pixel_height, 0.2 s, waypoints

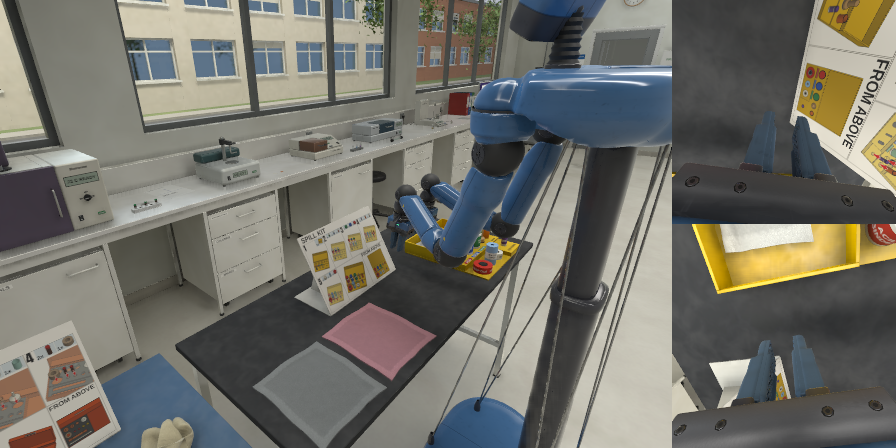R 341 670 1468, -10 99 9, 73 14 -67, 22. L 220 671 1336, -11 99 9, -73 -14 67, 22. Base. Camera 832, -1 39 92, 100 3 0

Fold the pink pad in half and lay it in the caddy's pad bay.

R420231162499500500500 L396245161500500499500 B499612500
